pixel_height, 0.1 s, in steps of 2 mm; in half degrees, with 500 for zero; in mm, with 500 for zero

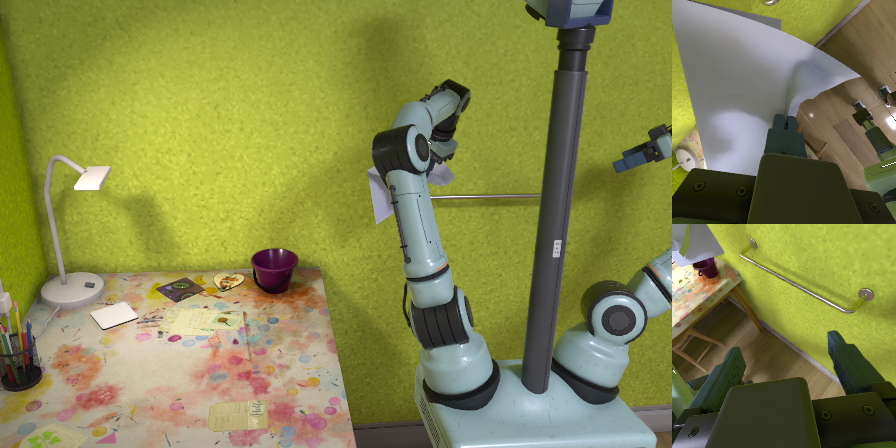R 726 482 1462, -67 59 46, 57 1 82, 94. L 227 524 1443, -18 93 32, 66 36 -66, 2. Camera 1659, 1 42 91, 100 -3 0

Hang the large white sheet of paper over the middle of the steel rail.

R623160588 L446168569504522506498
